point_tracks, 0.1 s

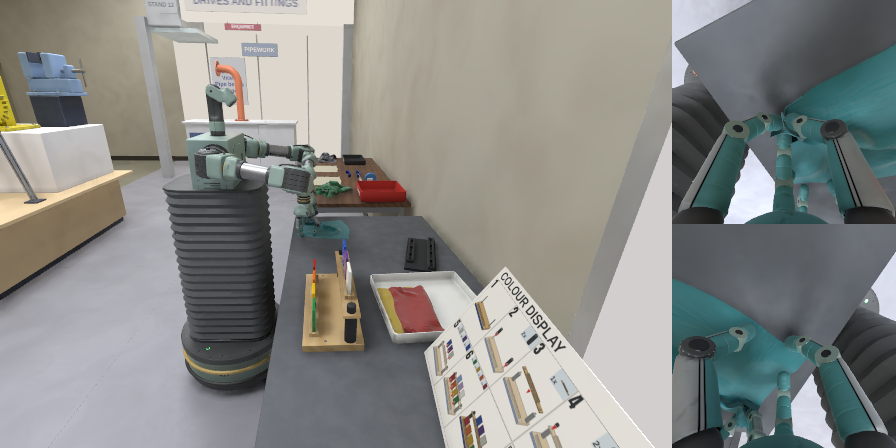R -147 42 1519, -2 93 36, -99 -6 10, 53, tips 0 -44 147, 9 5 148, -43 24 146. L -144 -18 1660, -2 93 37, 98 -6 21, 3, tips 0 10 145, 6 -5 144, -9 -5 144. Base. Camera 617, 1 -93 -37
0: (303.0, 207.6, 1.475)
1: (311.1, 232.6, 1.515)
2: (295.8, 231.6, 1.522)
3: (0.000, -0.044, 0.147)
4: (0.009, 0.005, 0.148)
5: (-0.043, 0.024, 0.146)
10: (306.3, 196.7, 1.616)
11: (308.9, 219.2, 1.663)
12: (304.4, 219.5, 1.658)
13: (0.000, 0.010, 0.145)
14: (0.006, -0.005, 0.144)
15: (-0.009, -0.005, 0.144)
base: (0.000, 0.000, 0.000)

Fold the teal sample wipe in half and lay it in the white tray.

0: (303.4, 208.2, 1.478)
1: (309.9, 232.9, 1.519)
2: (297.8, 232.2, 1.524)
4: (0.001, 0.000, 0.146)
5: (-0.041, 0.024, 0.146)
10: (306.4, 196.8, 1.616)
11: (308.7, 219.3, 1.662)
12: (304.8, 219.5, 1.658)
13: (0.000, -0.001, 0.139)
14: (-0.005, 0.003, 0.137)
15: (0.001, 0.001, 0.137)
